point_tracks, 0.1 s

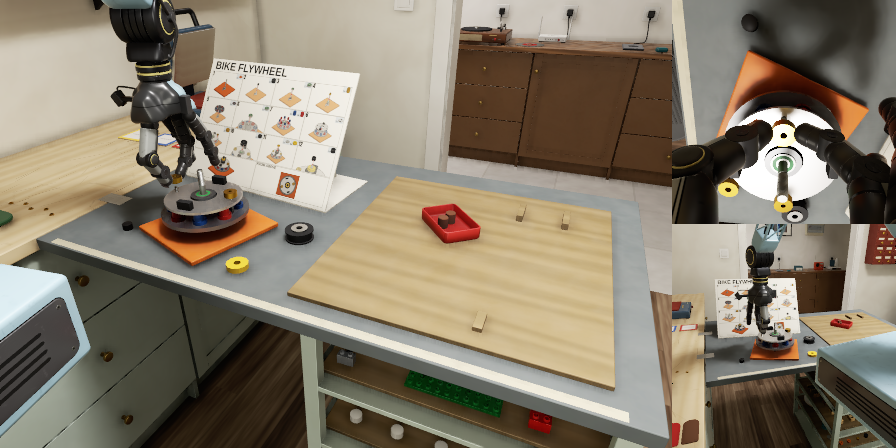R -318 -102 944, 2 88 47, 37 -44 82, 19, tips 0 -23 175, 30 95 177, 0 20 177, -30 96 176. Camera 474, -2 -88 -48
0: (160.5, 109.4, 0.887)
1: (165.4, 174.1, 0.928)
2: (178.3, 167.0, 0.960)
3: (0.000, -0.023, 0.175)
4: (0.030, 0.095, 0.177)
5: (0.000, 0.020, 0.177)
6: (-0.030, 0.096, 0.176)

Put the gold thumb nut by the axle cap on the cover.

0: (159.3, 111.1, 0.889)
1: (166.8, 174.2, 0.936)
2: (174.8, 169.7, 0.956)
3: (0.000, -0.016, 0.173)
4: (0.030, 0.094, 0.177)
5: (0.000, 0.009, 0.173)
